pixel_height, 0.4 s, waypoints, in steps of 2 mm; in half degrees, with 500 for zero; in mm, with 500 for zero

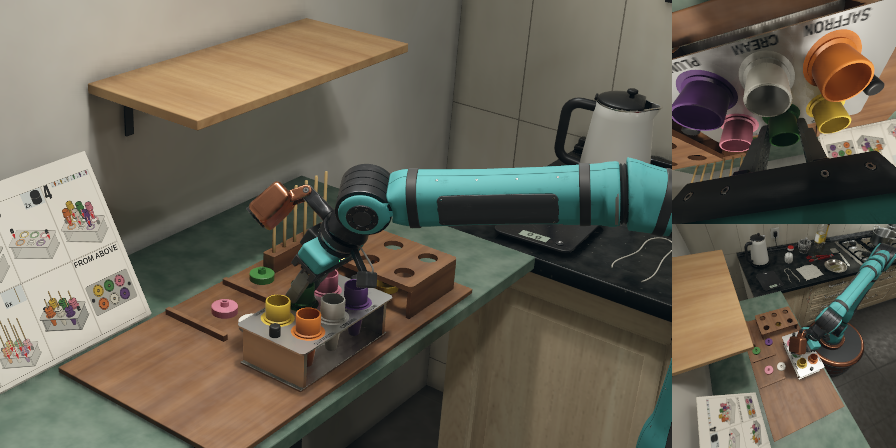R -16 882 1584, -40 87 30, -61 -1 -79, 37. Camera 1885, 2 43 90, 100 -4 0

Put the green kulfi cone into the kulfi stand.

R302291499500500500495
